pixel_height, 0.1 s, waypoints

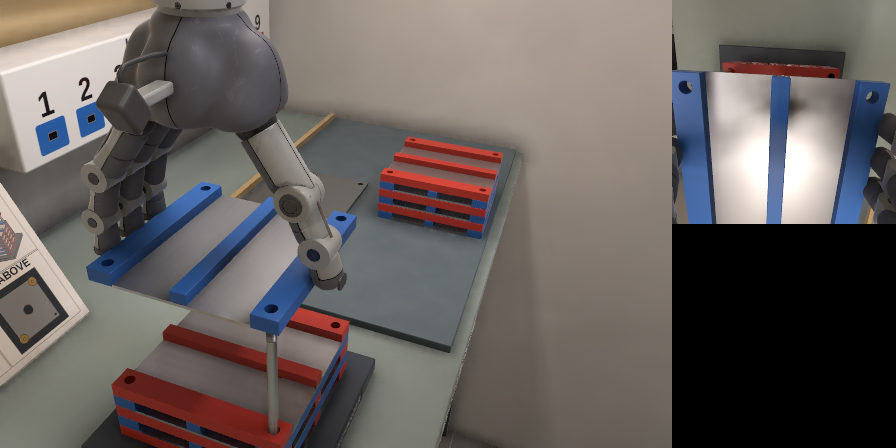R -85 249 394, -1 100 0, -94 -1 35, 152, tips 0 -95 174, 30 82 178, 0 82 178, -30 82 179. Base. Camera 462, 2 51 86, 100 -4 0

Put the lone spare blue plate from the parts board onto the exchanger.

R217244205500500500487t500540510i500480504m500480504r500480504 B500500500
